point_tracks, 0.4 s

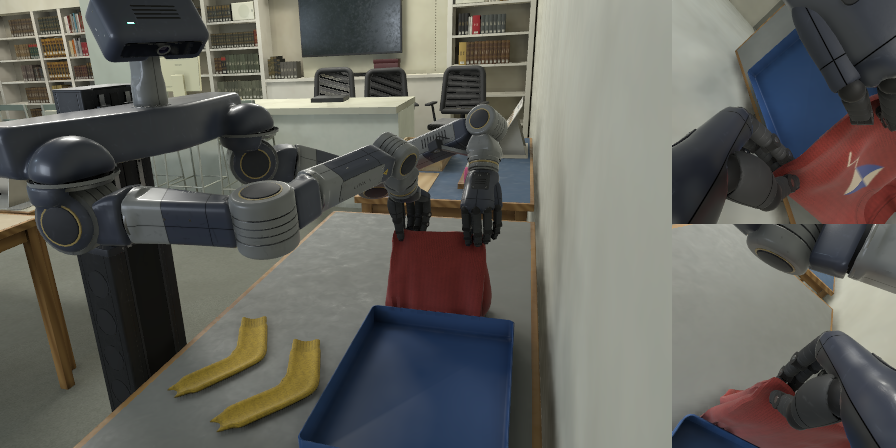R 141 22 1115, 8 91 40, 32 -40 86, 1, tips 17 42 123, 19 59 127, 3 55 126, -13 50 122, -28 50 109. L 276 30 1070, 8 91 40, 32 -41 86, 2, tips 14 -33 124, 21 -50 125, 3 -51 126, -13 -47 121, -28 -49 109. Base. Camera 599, -5 -94 -32
0: (399.9, 179.6, 1.068)
1: (400.5, 235.2, 1.106)
2: (402.5, 231.1, 1.124)
3: (0.017, 0.042, 0.123)
4: (0.019, 0.059, 0.127)
5: (0.003, 0.055, 0.126)
6: (-0.013, 0.050, 0.122)
7: (-0.028, 0.050, 0.109)
10: (472.0, 182.2, 1.022)
11: (471.1, 235.5, 1.079)
12: (470.1, 240.2, 1.060)
13: (0.014, -0.033, 0.124)
14: (0.021, -0.050, 0.125)
15: (0.003, -0.051, 0.126)
16: (-0.013, -0.047, 0.121)
17: (-0.028, -0.049, 0.109)
base: (0.000, 0.000, 0.000)

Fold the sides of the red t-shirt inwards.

0: (395.3, 192.2, 1.031)
1: (396.5, 248.1, 1.076)
2: (398.6, 243.4, 1.093)
3: (0.019, 0.069, 0.109)
4: (0.019, 0.037, 0.117)
5: (0.004, 0.045, 0.121)
6: (-0.013, 0.048, 0.121)
10: (469.7, 195.1, 0.986)
11: (469.1, 248.4, 1.047)
12: (468.1, 253.3, 1.030)
13: (0.020, -0.069, 0.107)
14: (0.019, -0.030, 0.116)
15: (0.005, -0.040, 0.120)
17: (-0.028, -0.050, 0.109)
